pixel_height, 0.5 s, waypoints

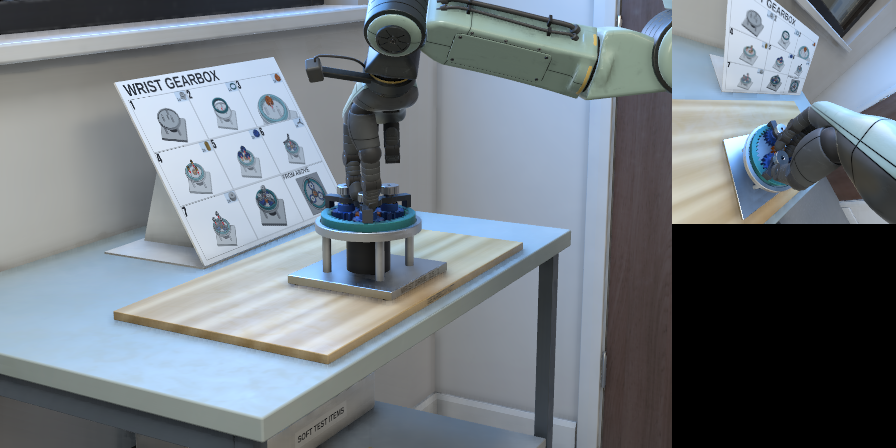R 36 308 1436, 1 100 1, -13 -1 99, 21, tips 19 35 149, 31 75 150, 8 76 150, -13 52 68. Camera 451, 0 24 97, 100 2 0

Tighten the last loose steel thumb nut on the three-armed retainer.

R368189143500420501508t501497500i500506500m500505500r500497510
